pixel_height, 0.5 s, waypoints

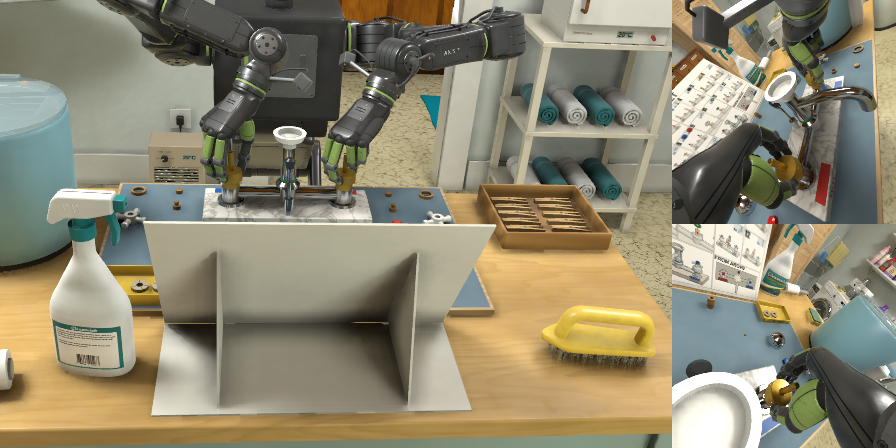R -145 646 1274, 0 100 -1, -66 -1 -75, 31, tips 14 23 124, 24 70 126, 6 69 125, -10 43 56, -22 42 51. L 58 646 1294, -1 100 0, 66 1 75, 31, tips 16 -24 124, 24 -69 125, 5 -70 125, -10 -41 57, -22 -41 51. Base. Camera 744, 3 50 86, 100 -7 0

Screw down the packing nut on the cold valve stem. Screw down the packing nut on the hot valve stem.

R231169099501441500512t500494500i501506500m500506500r501498500l500500500 L344171098500441500510t500505500i500495500m501496500r501501501l500501501 B500500500
